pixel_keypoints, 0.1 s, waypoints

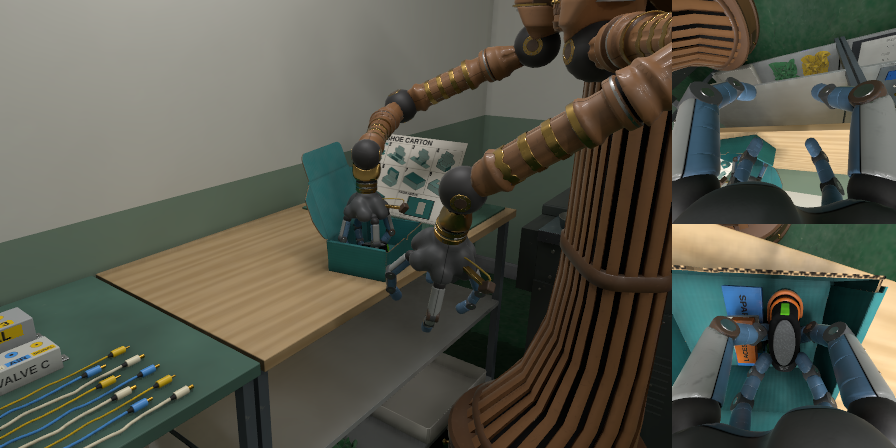R 88 79 1573, 2 94 33, -94 13 -31, 49, tips 0 -33 177, 28 4 178, 2 35 176, -38 -2 177. L 189 153 1112, -9 74 66, -19 64 -74, 109, tips 0 64 179, 64 0 179, 0 -64 179, -65 0 179. Base. Camera 642, -1 -94 -33

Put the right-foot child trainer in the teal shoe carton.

R529483501542539502517545500t500499500i501500500m500501500r499500500 L605549500590650498594575502t500500500i500500500m500500500r500500500 B500499500
